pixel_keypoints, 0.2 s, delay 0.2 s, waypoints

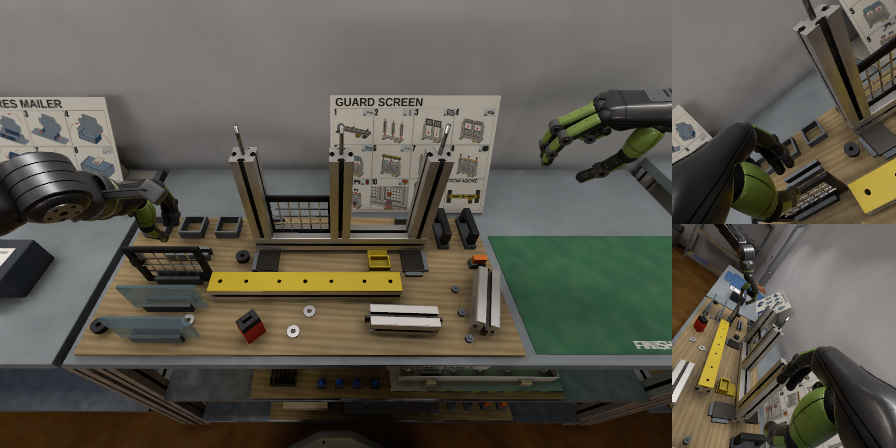R 340 -87 453, -32 53 79, -88 -47 -5, 46, tips 15 16 124, 23 77 125, 6 77 125, -10 40 66, -21 39 59. L -311 8 566, 1 65 76, 1 76 -65, 20, tips 15 -29 124, 24 -65 125, 7 -64 125, -10 -40 66, -21 -39 60. Base. Head 0 49. Camera 627, 0 -66 -75

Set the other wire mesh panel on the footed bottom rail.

R822306497749427500709393499t500499500i500499500m500500500r500500500l500500500 L281447538310532528319503533t500500500i500500500m500500500r500500500l500500500 B501500500
